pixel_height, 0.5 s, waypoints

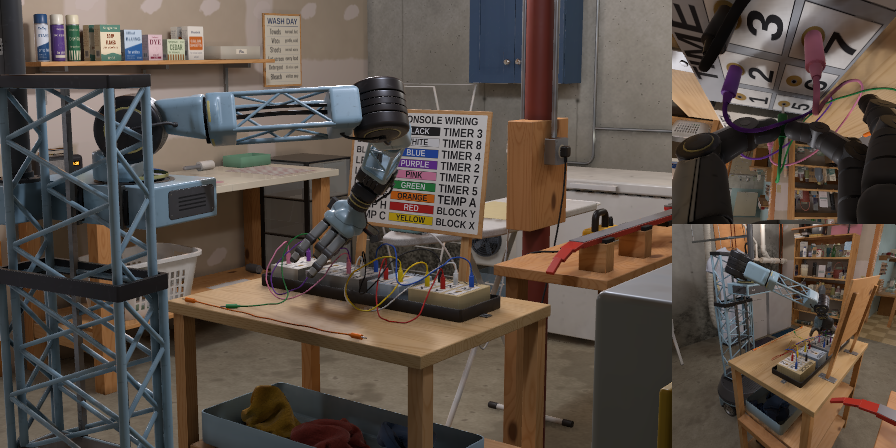R -39 515 2597, -50 81 30, -49 2 -87, 4, tips 0 -16 159, 30 94 177, 0 11 161, -30 94 177. Base. Camera 607, 0 16 99, 100 1 0

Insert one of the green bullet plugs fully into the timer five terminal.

R322257087500500500496t500512493i500500500m500481488r500500500
